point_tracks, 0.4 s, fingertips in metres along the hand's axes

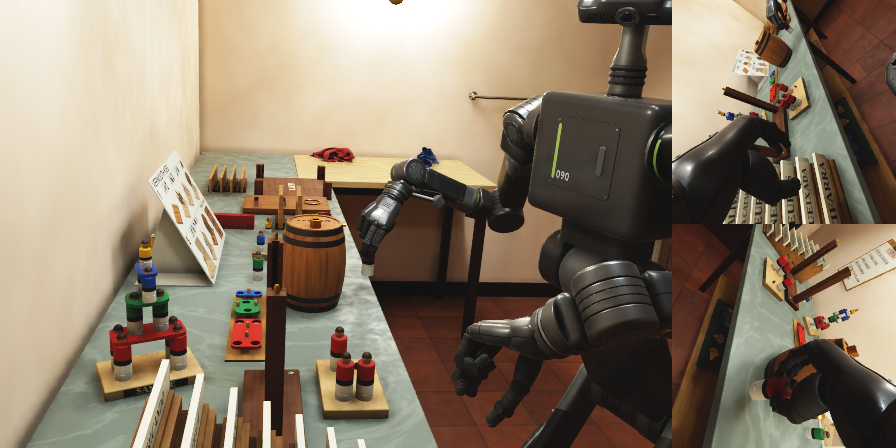R 82 68 1514, -39 87 30, -33 17 -93, 23, tips 15 27 125, 24 65 126, 6 65 125, -10 42 56, -22 41 51. L 181 220 777, -40 89 22, 36 38 -85, 42, tips 15 -18 125, 24 -75 125, 6 -76 126, -10 -40 66, -21 -40 59. Base. Camera 602, 5 -96 -28
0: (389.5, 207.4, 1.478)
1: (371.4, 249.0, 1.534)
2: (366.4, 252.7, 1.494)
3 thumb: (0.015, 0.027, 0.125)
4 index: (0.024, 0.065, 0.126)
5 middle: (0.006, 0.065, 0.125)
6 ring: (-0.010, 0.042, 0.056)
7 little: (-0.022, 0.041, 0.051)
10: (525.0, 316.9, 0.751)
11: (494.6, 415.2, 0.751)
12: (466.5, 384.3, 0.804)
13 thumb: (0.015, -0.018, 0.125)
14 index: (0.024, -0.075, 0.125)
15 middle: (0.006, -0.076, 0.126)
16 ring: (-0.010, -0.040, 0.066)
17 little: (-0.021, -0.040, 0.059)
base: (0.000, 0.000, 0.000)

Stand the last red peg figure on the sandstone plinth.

0: (393.5, 217.0, 1.390)
1: (372.1, 262.6, 1.431)
2: (370.6, 265.5, 1.403)
3 thumb: (0.016, 0.041, 0.121)
4 index: (0.023, 0.057, 0.124)
5 middle: (0.006, 0.059, 0.124)
6 ring: (-0.010, 0.041, 0.056)
7 little: (-0.021, 0.041, 0.051)
10: (524.9, 316.7, 0.751)
11: (494.6, 415.1, 0.751)
12: (466.4, 384.2, 0.804)
13 thumb: (0.015, -0.017, 0.125)
17 little: (-0.021, -0.040, 0.060)
